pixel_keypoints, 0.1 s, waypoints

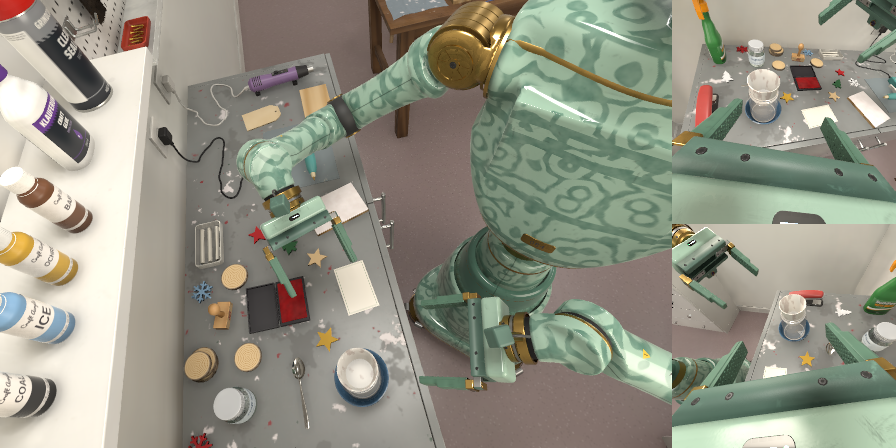R -25 84 633, 46 88 9, -86 47 -23, 110. L 151 189 590, -78 22 59, 13 -86 49, 110. Camera 833, -12 -48 -87

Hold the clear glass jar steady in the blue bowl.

R455555448523600485465675477 L644707573576650562573767568
